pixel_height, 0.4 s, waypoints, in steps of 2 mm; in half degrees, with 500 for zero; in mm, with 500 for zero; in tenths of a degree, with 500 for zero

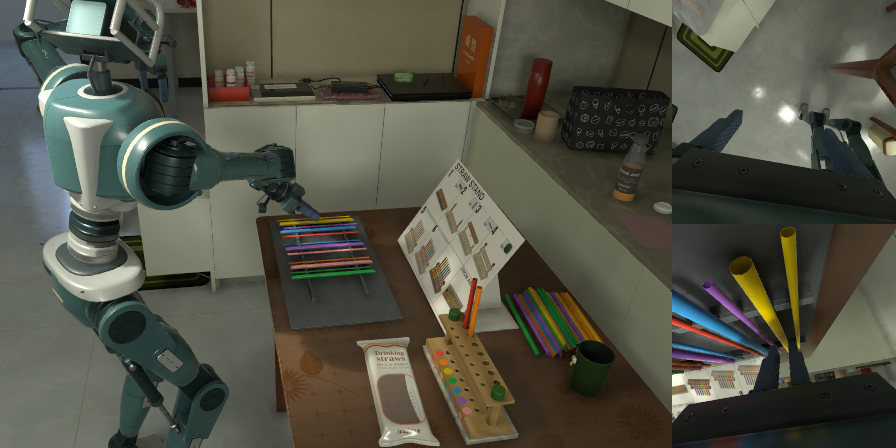R -21 957 1620, 75 65 15, -20 0 98, 14. L -518 670 1821, 0 100 0, 66 0 -75, 110. Base. Camera 1766, 2 52 85, 100 -4 0

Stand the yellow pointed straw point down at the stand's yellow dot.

R313219395501500501500 L153092548 B500500500
